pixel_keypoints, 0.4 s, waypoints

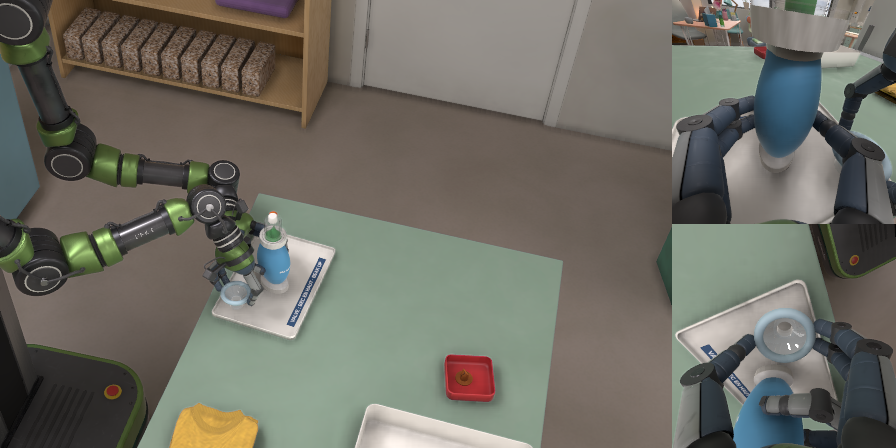R -216 146 1968, -5 70 72, -82 -44 37, 62, tips 0 -40 145, 12 40 147, -12 39 147. L -144 79 1996, 73 63 -25, -64 51 -57, 54, tips 0 35 145, 12 -36 145, -12 -35 145. Base. Camera 2414, 5 -70 -72

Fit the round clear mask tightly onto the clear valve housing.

R399543500411608502389588498t500511499i500490499m500491499 L397500500425563503444542498t500471491i500522494m500525493 B500500500
